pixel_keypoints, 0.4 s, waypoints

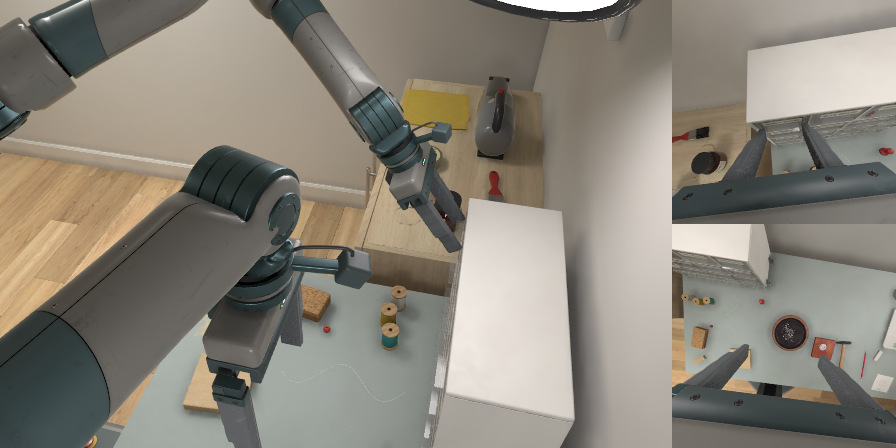R -67 173 600, 1 73 68, -24 66 -71, 128. L 209 11 1004, 57 69 45, -24 66 -71, 65. Camera 726, -1 -73 -68

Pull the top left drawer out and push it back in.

R426638500457661500412842500 L578434501609526509612490495
